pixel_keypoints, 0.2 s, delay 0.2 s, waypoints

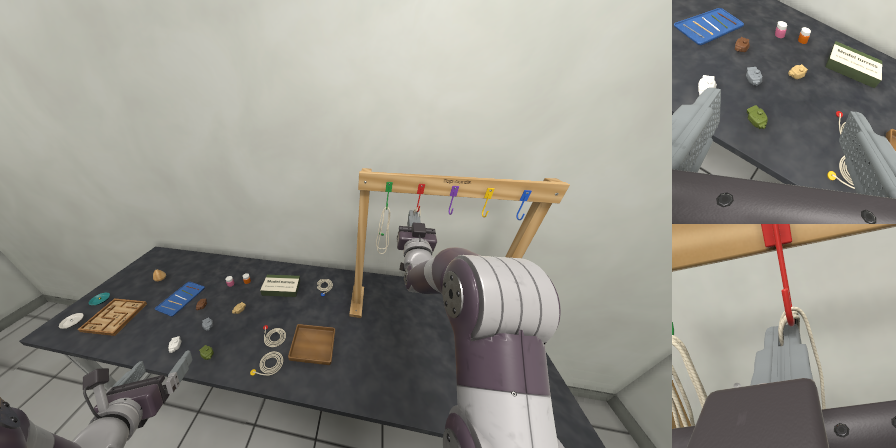R 234 -24 681, 16 -68 71, 99 8 -14, 2. L -408 332 529, -17 -12 98, 98 -16 15, 94. Base. Head -10 31. Camera 808, 0 -86 -52

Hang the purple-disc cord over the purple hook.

R580531498575486497578487499 L289780499353699499301717499 B500500500
